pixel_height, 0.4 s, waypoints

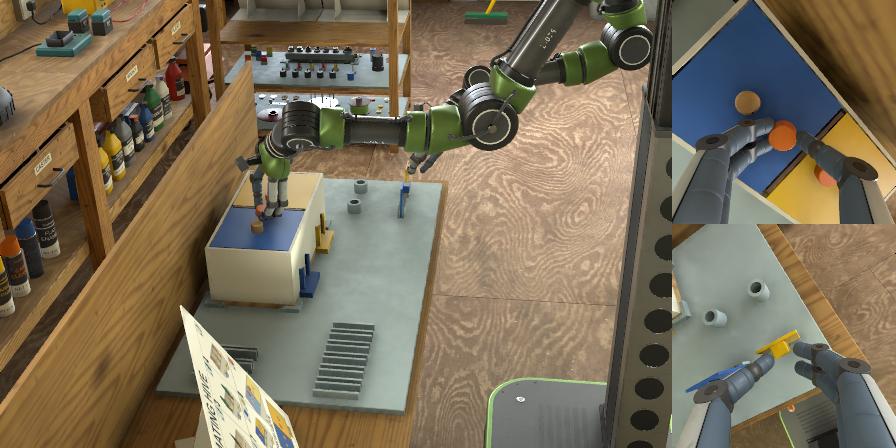R 150 1003 2030, -47 88 12, 53 17 83, 21, tips 0 -19 146, 12 18 147, -12 19 146. L -184 923 1702, -25 97 3, -49 -15 86, 21, tips 0 20 144, 12 -19 146, -12 -18 146. Base. Camera 1089, -2 49 87, 100 4 0

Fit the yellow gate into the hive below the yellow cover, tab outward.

R416167082500501500501t500501499i500500501m500500501 L265208163498500493485t500489496i500511496m500508497 B500500500
